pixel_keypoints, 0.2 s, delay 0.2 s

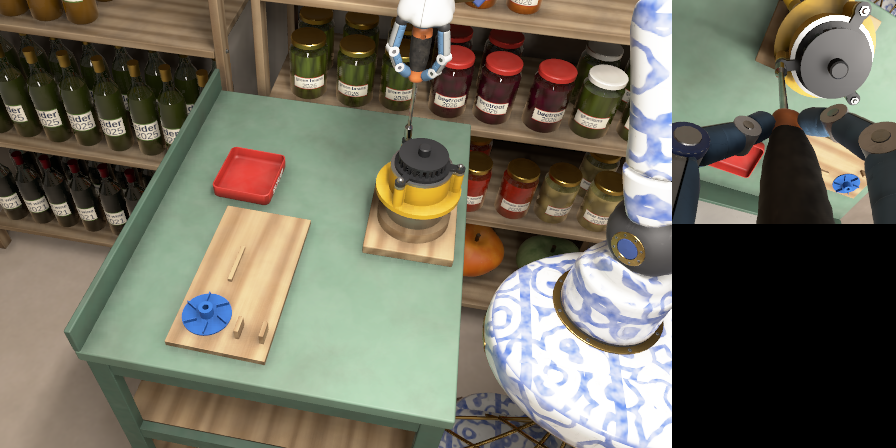R 135 -261 1011, -4 69 72, -26 69 -67, 18, tips 0 -15 145, 17 10 146, -15 9 146. Base. Camera 879, 3 -68 -73

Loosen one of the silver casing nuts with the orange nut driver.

R591156494581255490578265500t500515493i475489485m525491486 B500500500
